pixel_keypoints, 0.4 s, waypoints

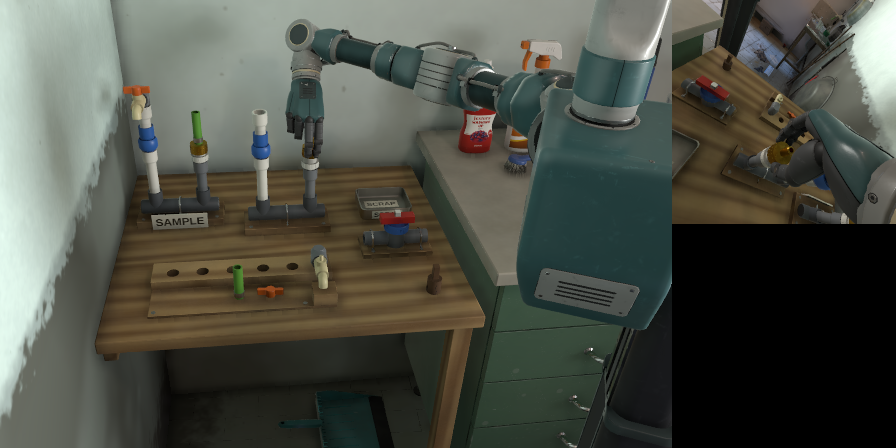R -52 -162 1356, -7 84 54, 7 55 -83, 28, tips 15 23 124, 24 65 125, 6 67 125, -10 43 56, -22 42 51. Base. Camera 793, 3 -84 -54

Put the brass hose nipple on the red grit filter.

R478309503474384498475394508t502518496i499494498m500491497r500500500l501499501 B500500500
